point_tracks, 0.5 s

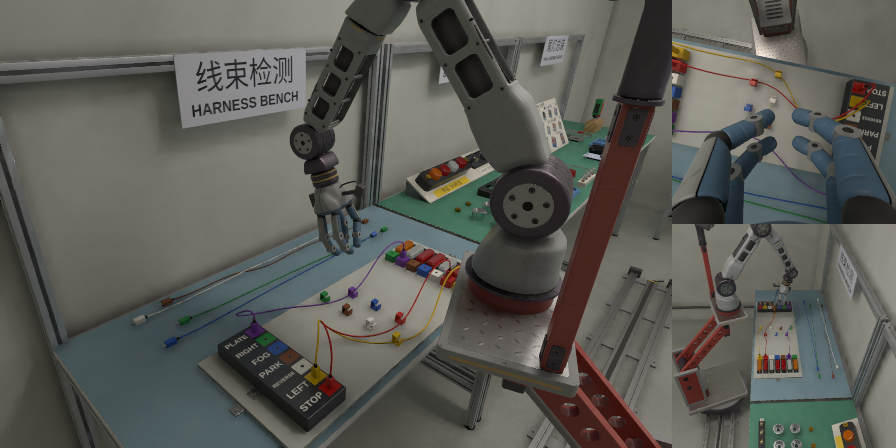R 23 50 1003, 29 92 25, -49 37 -79, 18, tips 18 -17 147, 18 17 146, -18 17 147, -18 -17 147. Base. Camera 1527, 3 -90 -44
0: (329.7, 195.6, 0.973)
1: (349.0, 241.5, 1.018)
2: (341.2, 248.3, 0.988)
3: (0.018, -0.017, 0.147)
4: (0.018, 0.017, 0.146)
5: (-0.018, 0.017, 0.147)
6: (-0.018, -0.017, 0.147)
base: (0.000, 0.000, 0.000)

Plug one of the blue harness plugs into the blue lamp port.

0: (349.8, 178.8, 1.081)
1: (359.5, 224.0, 1.121)
2: (346.9, 227.0, 1.103)
4: (0.018, 0.016, 0.146)
